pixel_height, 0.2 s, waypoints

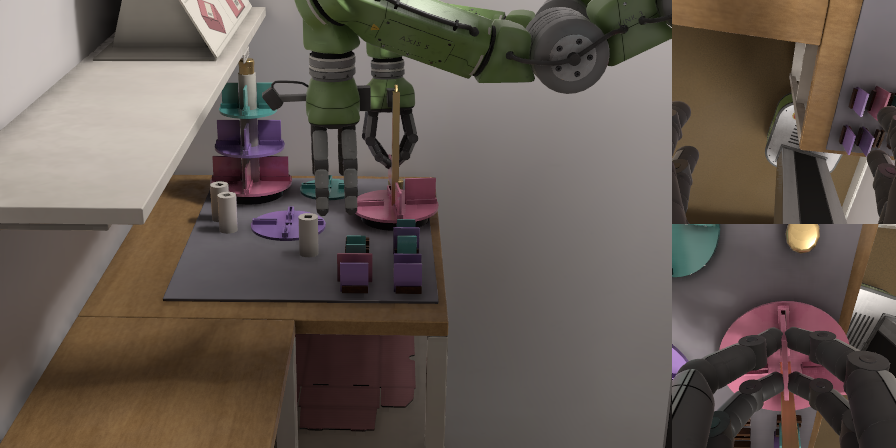R 93 619 1848, 4 100 -9, 100 -3 7, 0, tips 18 -7 146, 18 8 147, -18 8 146, -18 -6 146. L -7 489 1351, 0 100 0, -6 0 100, 126, tips 18 74 147, 18 -74 147, -18 -74 147, -18 74 147. Base. Camera 721, 0 37 93, 100 1 0

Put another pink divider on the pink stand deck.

R390162095498501501500t500513494i500479489m500482491r500517491 L333184232 B500500500
